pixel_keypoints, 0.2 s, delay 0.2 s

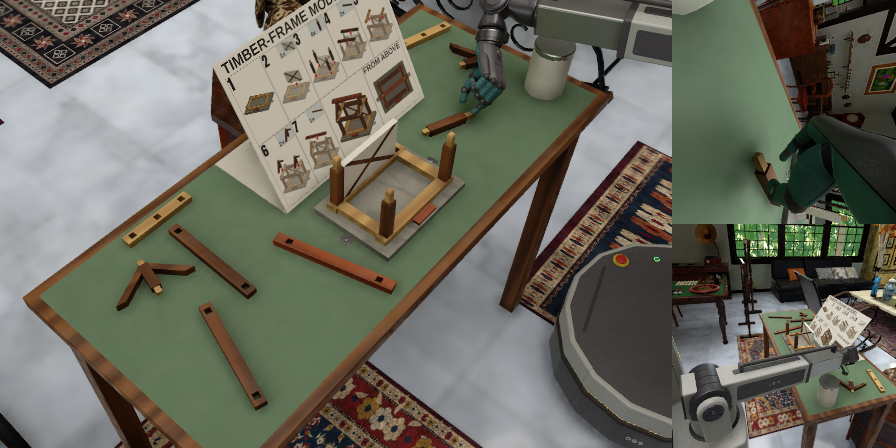R 306 -272 1692, -57 72 40, 47 69 -55, 13, tips 15 24 122, 15 67 122, 6 37 87, -9 32 78, -18 32 70. Base. Camera 1188, 0 -63 -78

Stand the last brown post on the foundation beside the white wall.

R664272513628329512634339514t500506500i500498500m500499500r500500500l500500501
